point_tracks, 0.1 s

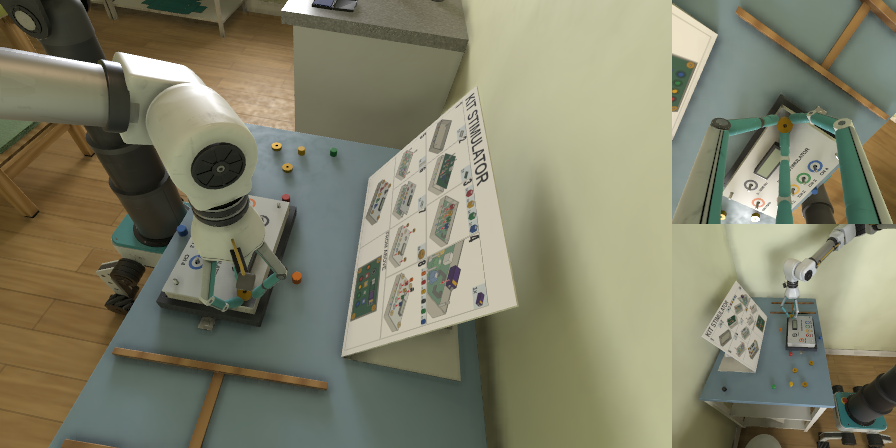R -143 107 530, -8 62 78, -99 -12 -1, 18, tips 0 -15 198, 14 7 198, -13 9 199. Base. Camera 557, 8 -62 -78
0: (232.8, 248.1, 0.436)
1: (256.6, 292.2, 0.530)
2: (232.6, 289.2, 0.530)
3: (0.000, -0.015, 0.198)
4: (0.014, 0.007, 0.198)
5: (-0.013, 0.009, 0.199)
base: (0.000, 0.000, 0.000)

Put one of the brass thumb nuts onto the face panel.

0: (233.4, 249.3, 0.436)
1: (249.6, 296.4, 0.526)
2: (240.6, 286.7, 0.534)
3: (0.001, -0.003, 0.195)
4: (-0.008, -0.005, 0.189)
5: (0.007, -0.001, 0.191)
